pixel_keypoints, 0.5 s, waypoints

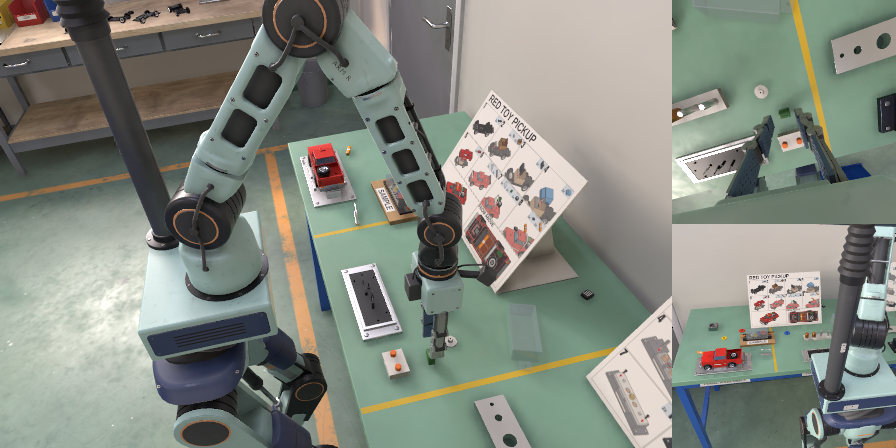R 180 211 933, 8 77 63, 15 61 -78, 38. Base. Camera 835, -9 -77 -63

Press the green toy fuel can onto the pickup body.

R597610509590657508599694509
